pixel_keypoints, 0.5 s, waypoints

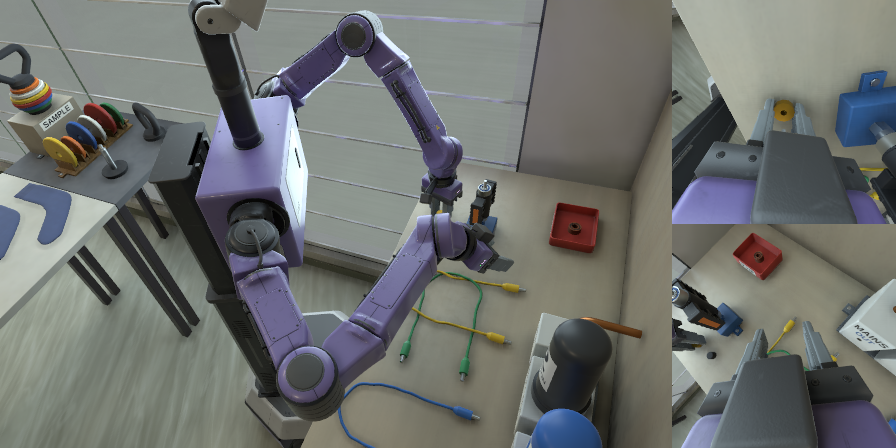R 332 64 1002, 73 20 65, 42 62 -67, 52. L 284 -28 1307, 14 68 72, 70 45 -56, 28. Base. Camera 1838, -14 -68 -72

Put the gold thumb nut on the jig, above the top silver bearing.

R625529500 L605393445610450453599444444
